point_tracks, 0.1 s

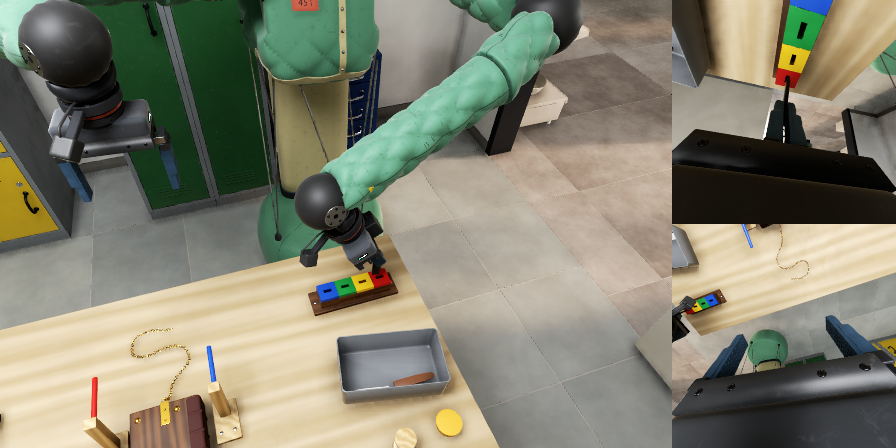R -290 -55 658, 0 67 75, -98 16 -14, 110. L 78 63 876, 47 46 75, -30 -71 63, 4. Camera 798, 0 -67 -74
0: (97.4, 112.4, 0.568)
1: (176.8, 177.5, 0.667)
2: (81.0, 191.0, 0.648)
10: (347.4, 227.1, 0.786)
11: (374.1, 251.5, 0.884)
12: (378.7, 261.1, 0.869)

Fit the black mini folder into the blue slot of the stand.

0: (97.2, 112.7, 0.568)
1: (176.6, 177.7, 0.667)
2: (80.8, 191.2, 0.648)
10: (323.7, 231.5, 0.777)
11: (353.7, 256.4, 0.874)
12: (357.3, 264.8, 0.861)
